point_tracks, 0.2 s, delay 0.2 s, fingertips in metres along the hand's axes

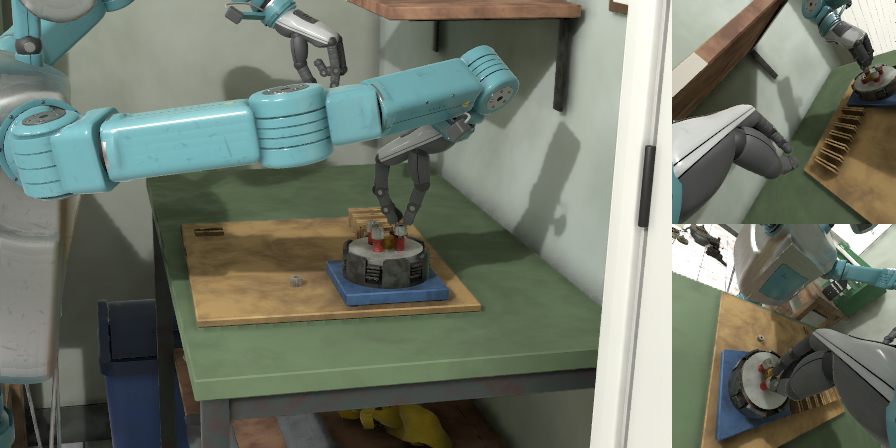R 90 -14 1547, -2 95 30, -88 -16 45, 5, tips 15 37 125, 23 56 126, 6 56 125. L -19 -218 1829, 16 96 24, -95 8 31, 1, tips 16 -35 124, 16 -59 125, 7 -43 74. Base. Camera 561, 1 -96 -29
0: (403.9, 127.8, 1.511)
1: (408.6, 214.3, 1.541)
2: (392.4, 211.5, 1.552)
3 thumb: (0.015, 0.037, 0.125)
4 index: (0.023, 0.056, 0.126)
5 middle: (0.006, 0.056, 0.125)
10: (311.2, 15.6, 1.800)
11: (317.1, 90.0, 1.833)
12: (329.1, 88.5, 1.826)
13 thumb: (0.016, -0.035, 0.124)
14 index: (0.016, -0.059, 0.125)
15 middle: (0.007, -0.043, 0.074)
base: (0.000, 0.000, 0.000)

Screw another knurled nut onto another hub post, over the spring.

0: (403.4, 133.9, 1.515)
1: (409.1, 219.7, 1.546)
2: (392.3, 217.8, 1.554)
5 middle: (0.006, 0.057, 0.126)
10: (311.5, 16.0, 1.801)
11: (317.1, 90.3, 1.833)
12: (329.5, 88.8, 1.826)
13 thumb: (0.016, -0.034, 0.124)
